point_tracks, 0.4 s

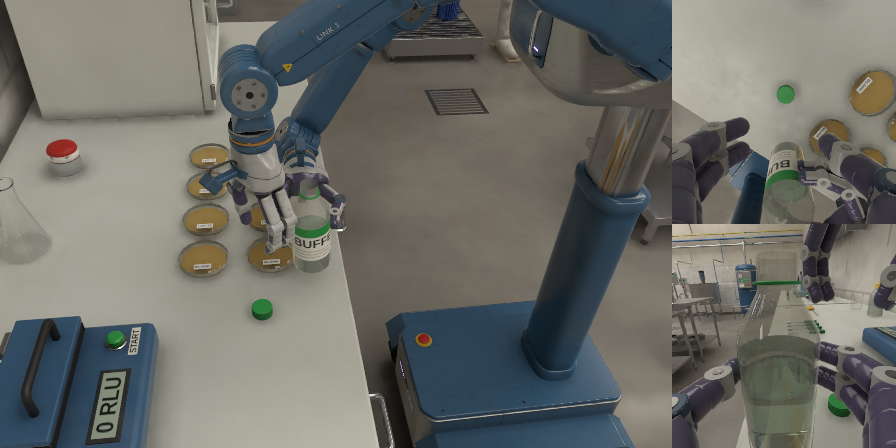R -46 -2 972, 13 68 -72, -99 5 -12, 56, tips 0 -41 145, 12 33 146, -12 32 146. L -110 7 875, -1 77 64, -66 -49 57, 58, tips 0 38 146, 12 -37 147, -12 -37 147. Camera 751, 3 -76 -64
0: (300.7, 175.8, 1.059)
1: (330.0, 220.3, 0.977)
2: (283.5, 222.8, 0.968)
3: (0.000, -0.041, 0.145)
4: (0.012, 0.033, 0.146)
5: (-0.012, 0.032, 0.146)
10: (253.4, 159.1, 0.798)
11: (244.5, 214.7, 0.897)
12: (275.7, 240.9, 0.853)
13: (0.000, 0.038, 0.146)
14: (0.012, -0.037, 0.147)
15: (-0.012, -0.037, 0.147)

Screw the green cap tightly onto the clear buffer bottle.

0: (300.9, 175.4, 1.059)
1: (326.0, 220.0, 0.976)
2: (288.4, 222.1, 0.969)
3: (0.000, -0.014, 0.139)
4: (0.012, 0.011, 0.141)
5: (-0.012, 0.012, 0.141)
10: (253.8, 194.3, 0.833)
11: (238.2, 248.2, 0.924)
12: (280.2, 266.6, 0.895)
13: (0.000, 0.038, 0.145)
14: (0.012, -0.038, 0.146)
15: (-0.012, -0.038, 0.147)
